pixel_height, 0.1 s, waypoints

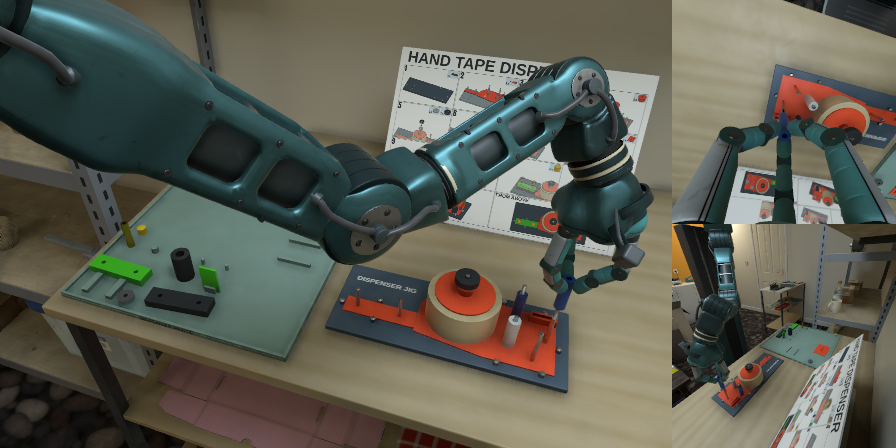R 291 473 468, -2 100 -1, -82 -1 58, 9, tips 0 -12 152, 11 7 153, -11 6 152. Base. Camera 614, -1 63 78, 100 1 0

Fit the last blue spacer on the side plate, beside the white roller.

R565288121500499498491t500510495i485490491m513493492 B500500499
